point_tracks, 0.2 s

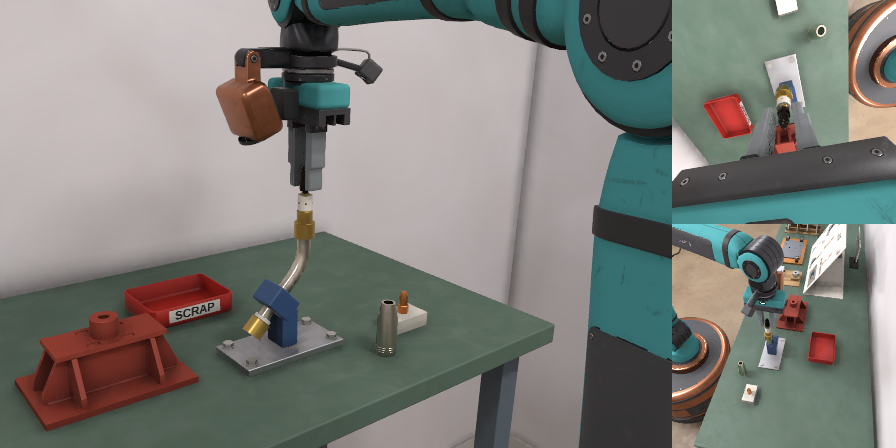R -38 -58 866, -3 96 28, 62 24 -75, 22. Camera 1222, 3 -96 -29
0: (306.9, 80.3, 0.832)
1: (295.4, 174.2, 0.882)
2: (314.9, 180.5, 0.851)

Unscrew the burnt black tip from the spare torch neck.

0: (307.7, 80.6, 0.832)
1: (304.5, 173.8, 0.886)
2: (306.0, 181.3, 0.847)
